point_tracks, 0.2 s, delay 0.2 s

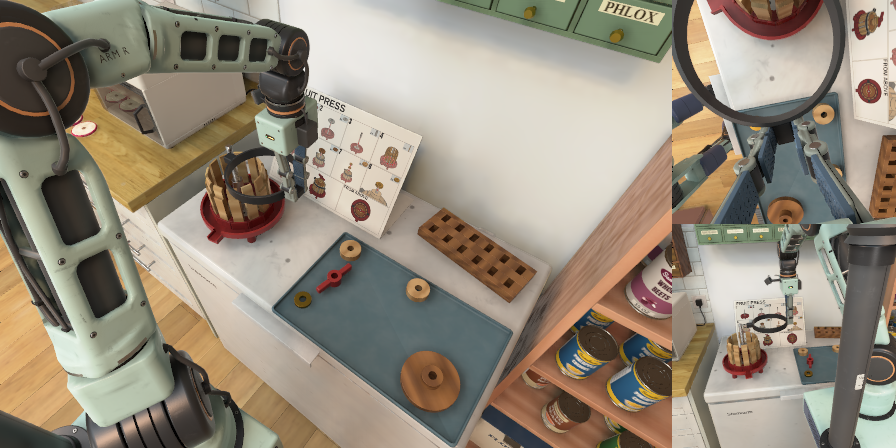R -80 -73 785, 1 64 77, 55 -64 53, 20. Base. Camera 815, 1 -64 -77
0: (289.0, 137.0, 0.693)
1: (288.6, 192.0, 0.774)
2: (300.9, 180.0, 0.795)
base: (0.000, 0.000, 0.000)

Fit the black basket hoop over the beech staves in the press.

0: (258.9, 94.4, 0.709)
1: (264.6, 149.6, 0.796)
2: (270.1, 143.9, 0.807)
